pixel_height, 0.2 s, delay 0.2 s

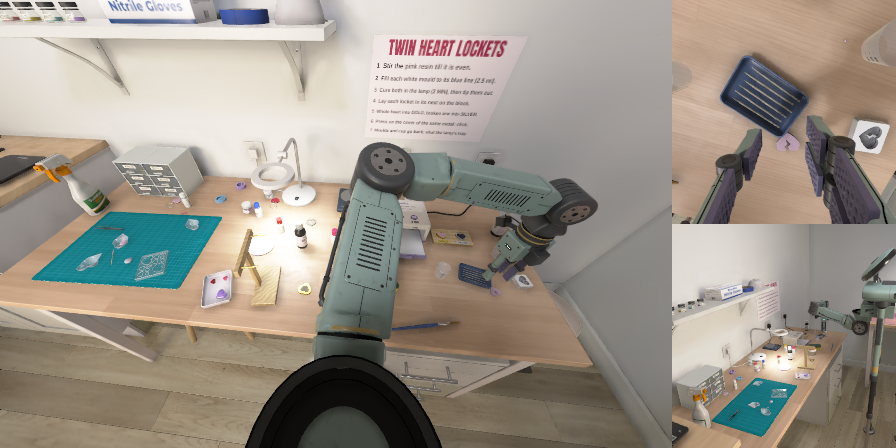R 435 519 333, 0 100 0, 98 0 20, 41. Base. Head 4 45. Camera 581, 0 71 71, 100 0 0

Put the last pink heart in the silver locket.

R503283048500495500500 B500500500
